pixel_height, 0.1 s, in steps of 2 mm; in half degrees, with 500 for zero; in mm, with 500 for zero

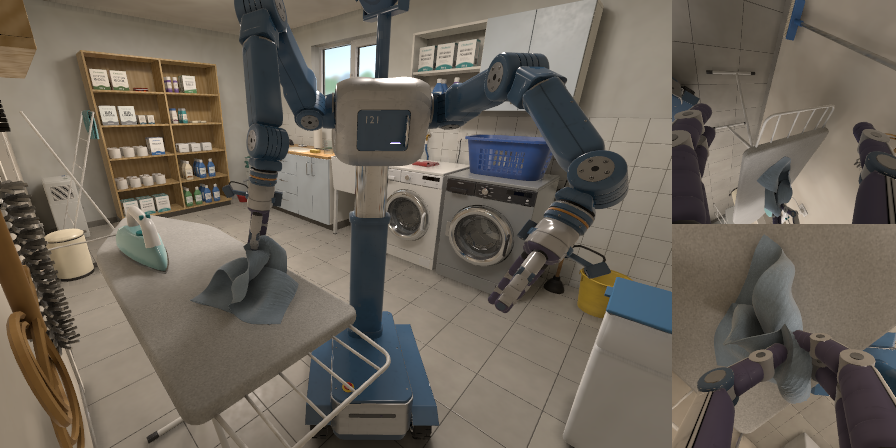R -188 292 659, -19 98 -4, -11 2 99, 3, tips 0 -5 143, 12 14 148, -12 16 149. L 267 285 421, -58 79 -20, -44 -50 -75, 126, tips 0 75 145, 12 -74 147, -12 -74 147. Camera 1296, 0 34 94, 100 0 0

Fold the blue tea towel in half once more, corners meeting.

R251244499493513499497t500505498i500496499m500493498 L502300506500500500500
